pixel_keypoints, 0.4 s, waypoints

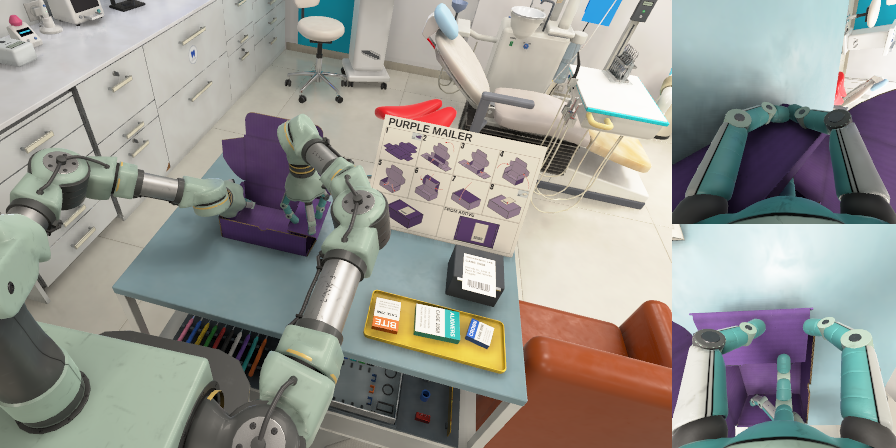R -69 -8 1034, 4 74 67, -72 49 -50, 50, tips 0 -33 147, 29 17 146, -29 16 147. L -272 -66 1162, 5 -3 100, -21 -98 -2, 5, tips 0 12 144, 5 2 139, -13 -5 143. Base. Camera 809, 9 -72 -69

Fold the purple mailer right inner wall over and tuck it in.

R473434506492476519459509494t500479500i517510500m475515498 L388469512402461510403478511t500479486i480506485m527513480 B500500500
